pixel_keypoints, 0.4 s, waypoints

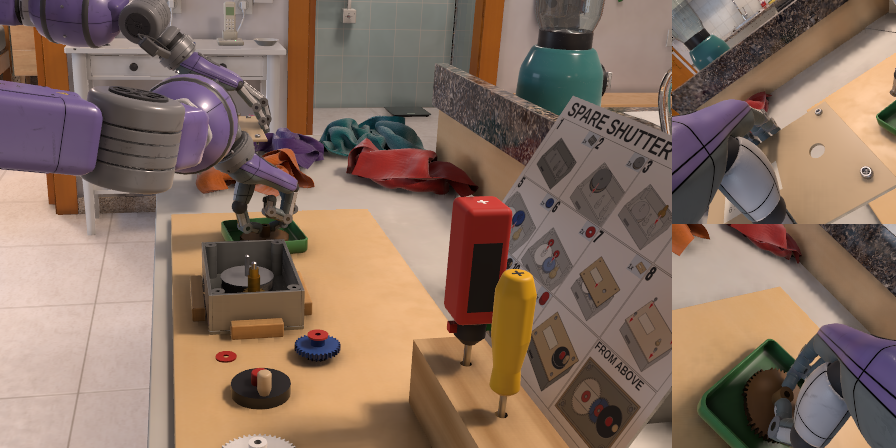R -103 16 1206, -3 94 33, 85 -15 50, 4, tips 18 33 106, 18 59 108, 7 45 63, -10 43 56. L -183 -153 1353, 8 95 31, -98 13 -15, 96, tips 15 16 120, 21 -112 120, 4 -113 121, -12 -112 119. Base. Camera 445, 3 -94 -33

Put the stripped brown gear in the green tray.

R430398500421517499438513501t500497500i500504500m500499501r500499500 L382254499355368499424357500t498491502i500511503m501503501r500506502 B500500500
